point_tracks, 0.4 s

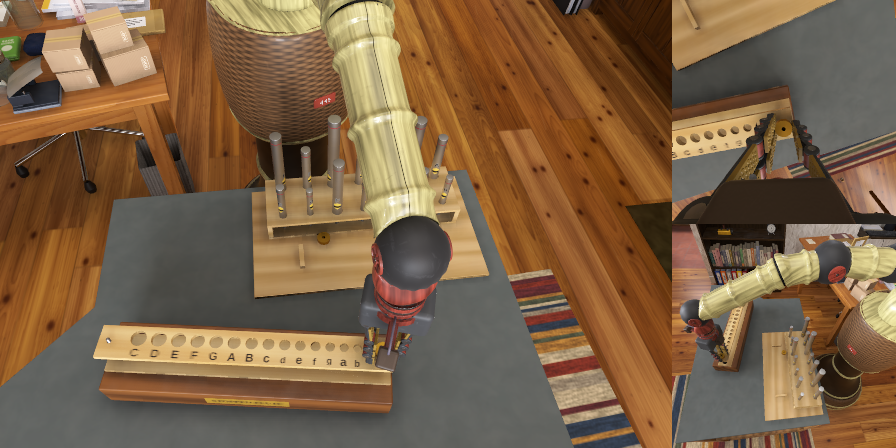R 75 193 743, -2 58 81, 98 17 -10, 24. Camera 860, 2 -59 -81
0: (392.9, 314.0, 0.645)
1: (369.5, 344.4, 0.745)
2: (397.8, 350.2, 0.741)

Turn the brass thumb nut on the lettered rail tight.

0: (393.1, 314.8, 0.645)
1: (380.8, 342.3, 0.748)
2: (387.2, 353.5, 0.737)
